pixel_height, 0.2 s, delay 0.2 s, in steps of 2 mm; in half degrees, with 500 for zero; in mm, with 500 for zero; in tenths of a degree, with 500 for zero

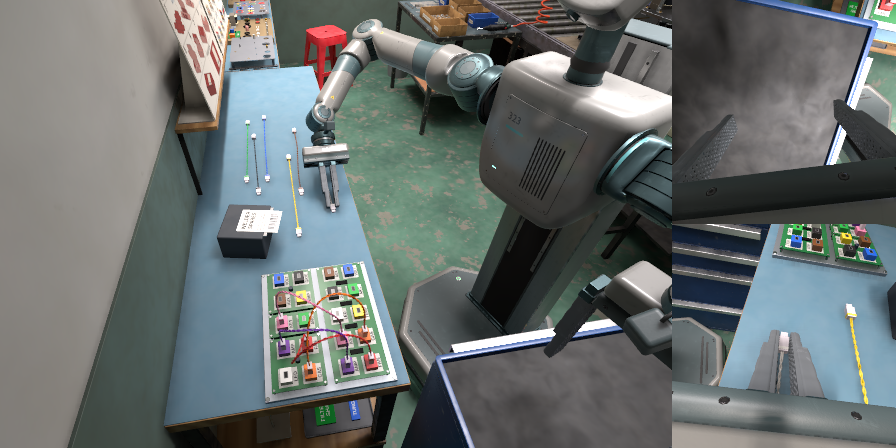R -16 692 794, 14 58 -81, -99 0 -17, 13. L 308 446 171, 0 100 0, -47 0 88, 128. Base. Camera 1509, -1 70 72, 100 1 0

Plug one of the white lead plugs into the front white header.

R330199416501499501487 L606395532500500500500 B500500500
